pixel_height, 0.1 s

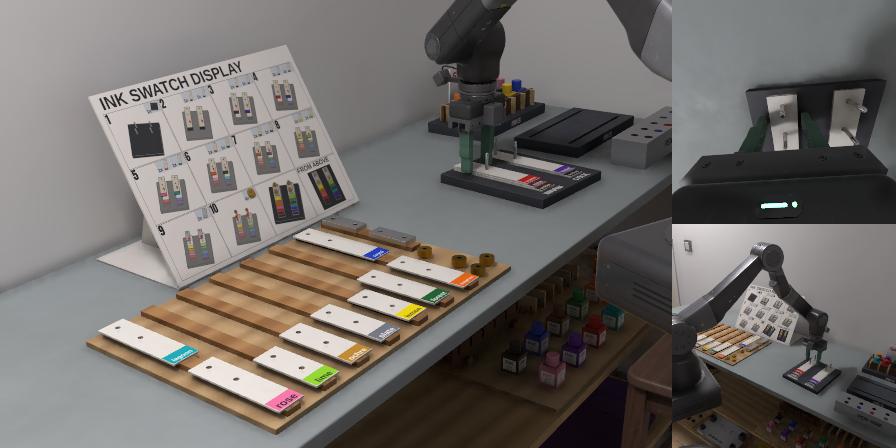R 236 529 1594, 0 100 0, 70 0 72, 47. Base. Camera 566, -2 37 93, 100 4 0

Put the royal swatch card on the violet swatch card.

R476158043500500500507 B500500500
